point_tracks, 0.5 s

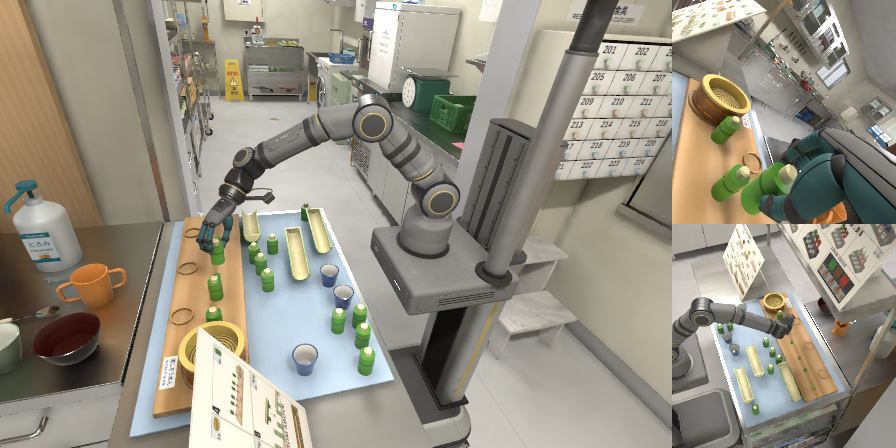R -282 54 823, -17 92 34, -48 23 -85, 26, tips 12 19 104, 18 59 105, 4 57 105. Base. Camera 651, 6 -84 -54
0: (218.0, 197.9, 0.782)
1: (222.7, 243.4, 0.843)
2: (207.6, 248.9, 0.803)
3: (0.012, 0.019, 0.104)
4: (0.018, 0.059, 0.105)
5: (0.004, 0.057, 0.105)
base: (0.000, 0.000, 0.000)

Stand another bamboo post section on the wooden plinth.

0: (216.7, 211.8, 0.828)
1: (218.7, 254.3, 0.885)
2: (207.9, 257.6, 0.860)
3: (0.013, 0.031, 0.101)
4: (0.018, 0.051, 0.103)
5: (0.004, 0.054, 0.104)
